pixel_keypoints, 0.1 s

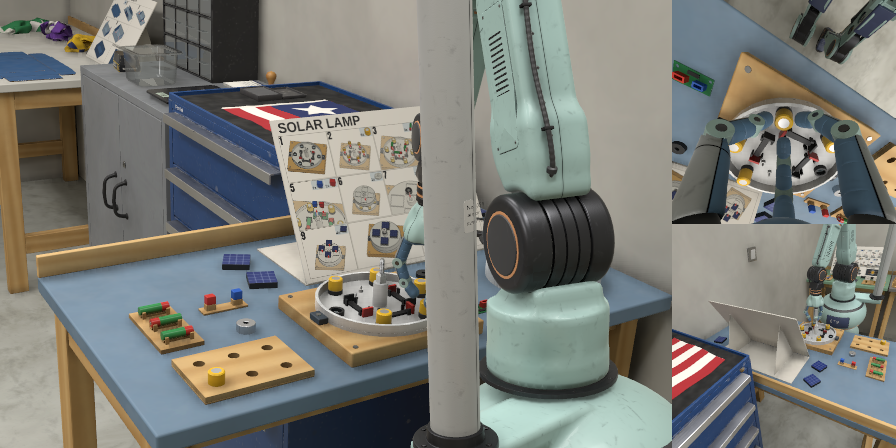R 144 108 1441, -4 94 34, -85 14 -51, 29, tips 0 -23 147, 19 12 147, -20 11 146. Base. Camera 655, 4 -94 -34

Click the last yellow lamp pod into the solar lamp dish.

R589468486598573487569581485t500497500i503501500m497501501 B500500500
